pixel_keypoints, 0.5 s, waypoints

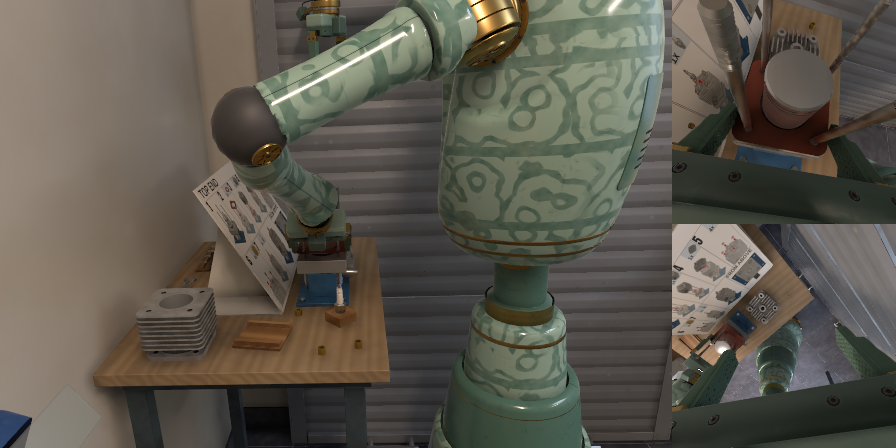R -18 -383 1248, 5 95 31, 52 -28 81, 110. L -32 46 1065, 6 44 90, 100 -4 -4, 100. Base. Camera 485, -4 -95 -31

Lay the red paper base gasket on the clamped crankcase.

R489188500 L480500503511535503458539503 B500500500
